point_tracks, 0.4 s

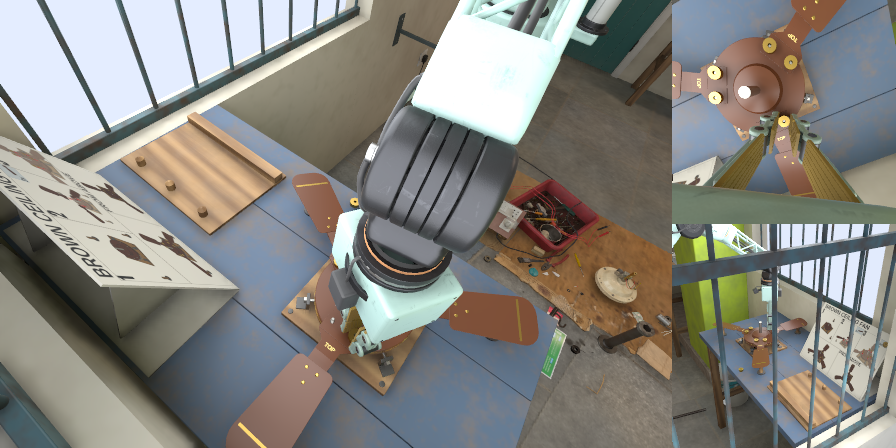R 33 164 526, -12 58 80, 37 78 -51, 21. Camera 610, 12 -58 -81
0: (372.5, 299.1, 0.429)
1: (351.1, 318.7, 0.536)
2: (361.9, 343.8, 0.515)

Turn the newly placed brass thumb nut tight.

0: (372.5, 299.1, 0.429)
1: (349.4, 314.2, 0.540)
2: (363.8, 348.7, 0.511)
